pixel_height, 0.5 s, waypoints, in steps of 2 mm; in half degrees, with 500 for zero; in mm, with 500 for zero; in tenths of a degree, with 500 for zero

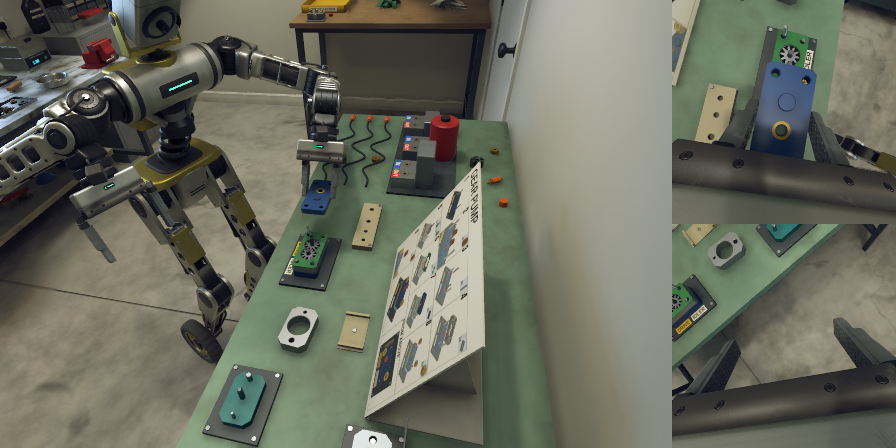R -396 494 570, 36 88 -30, -65 0 -76, 110. L -76 577 800, -14 83 -54, -97 0 24, 58. Base. Camera 1558, -4 65 76, 100 6 0

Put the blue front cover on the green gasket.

R139237532500500500500 L307226479499500500491 B500500500
